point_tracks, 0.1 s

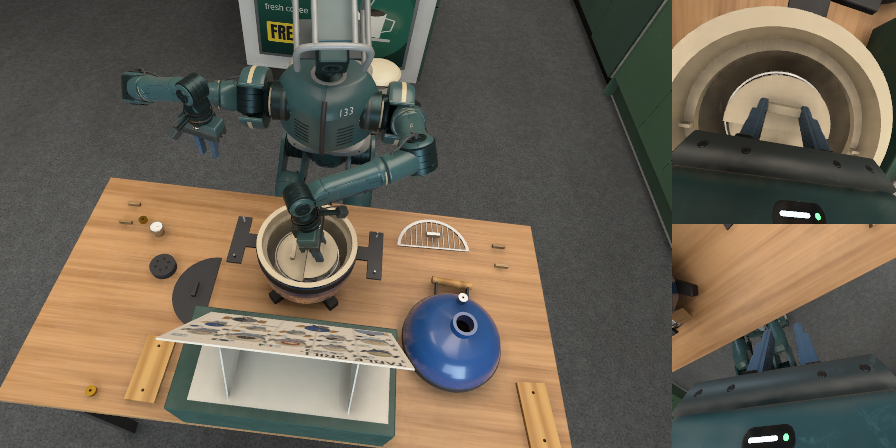R -352 -202 1170, -6 56 83, -93 -33 16, 28. L -41 66 1097, 20 58 79, -11 82 -57, 43. Base. Camera 1879, 5 -55 -83
0: (199.2, 117.1, 1.071)
1: (215.9, 153.0, 1.166)
2: (200.5, 147.8, 1.174)
10: (307.6, 221.6, 1.002)
11: (317.8, 258.9, 1.079)
12: (320.9, 238.1, 1.115)
base: (0.000, 0.000, 0.000)

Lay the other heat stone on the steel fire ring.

0: (199.2, 117.2, 1.071)
1: (216.0, 153.0, 1.166)
2: (200.5, 147.8, 1.174)
10: (307.7, 222.9, 1.005)
11: (318.4, 257.9, 1.086)
12: (320.9, 240.3, 1.115)
